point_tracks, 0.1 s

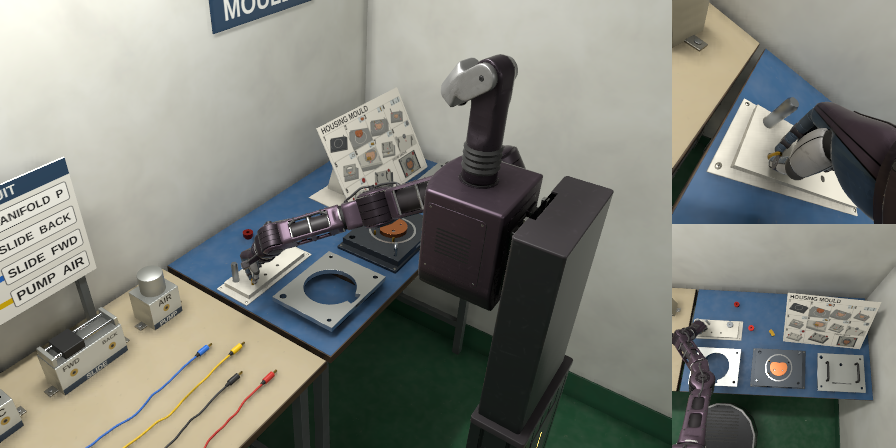R -221 143 1608, 1 82 57, -63 -44 65, 0, tips 13 29 104, 13 47 106, 5 37 60, -8 34 53, -18 33 48. Base. Camera 1070, 0 -82 -57
0: (247.4, 240.3, 1.540)
1: (253.5, 278.9, 1.602)
2: (249.4, 275.1, 1.615)
3: (0.013, 0.029, 0.104)
4: (0.013, 0.047, 0.106)
5: (0.005, 0.037, 0.060)
6: (-0.008, 0.034, 0.053)
7: (-0.018, 0.033, 0.048)
base: (0.000, 0.000, 0.000)

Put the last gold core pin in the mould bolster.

0: (249.6, 234.6, 1.537)
1: (255.4, 273.5, 1.598)
2: (251.2, 269.8, 1.611)
3: (0.013, 0.032, 0.104)
4: (0.014, 0.044, 0.105)
